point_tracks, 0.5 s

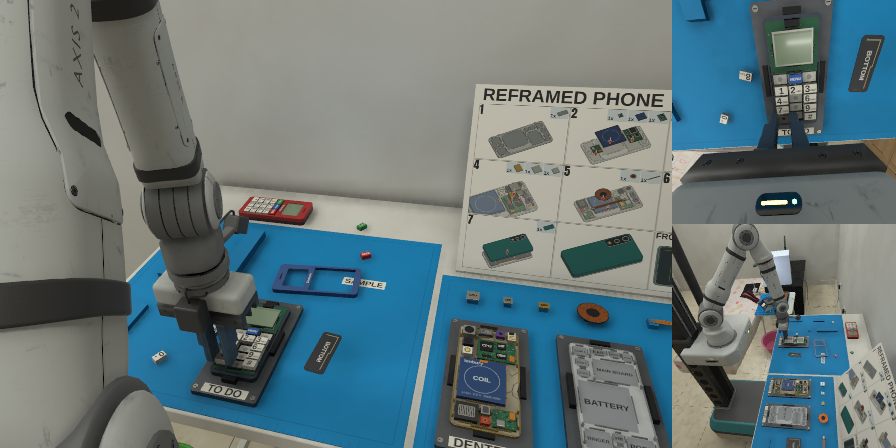R -149 166 648, 6 84 54, 96 10 -25, 16. Camera 518, -6 -84 -54
0: (201.6, 278.6, 0.583)
1: (207.6, 348.4, 0.653)
2: (232.7, 352.9, 0.644)

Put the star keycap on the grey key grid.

0: (202.4, 279.8, 0.585)
1: (202.7, 348.6, 0.656)
2: (238.2, 355.1, 0.644)
